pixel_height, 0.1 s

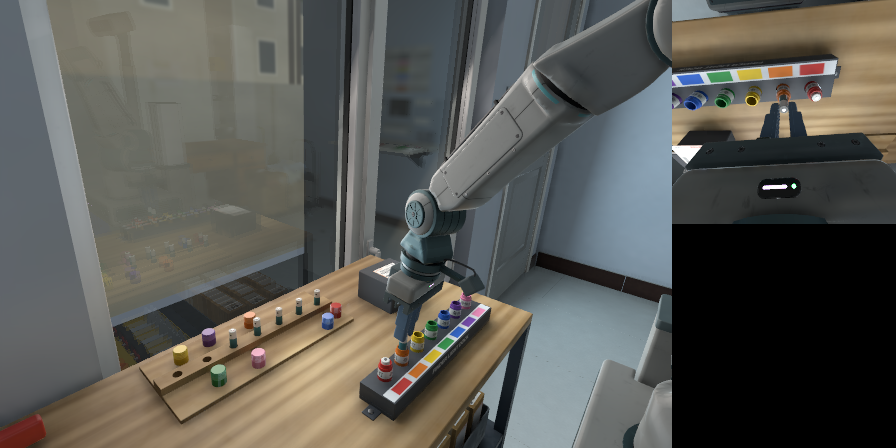R 127 384 553, -10 99 9, -67 0 -74, 13. Base. Camera 485, 1 33 94, 100 -2 0

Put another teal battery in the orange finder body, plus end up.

R403337085500500500495 B500500500
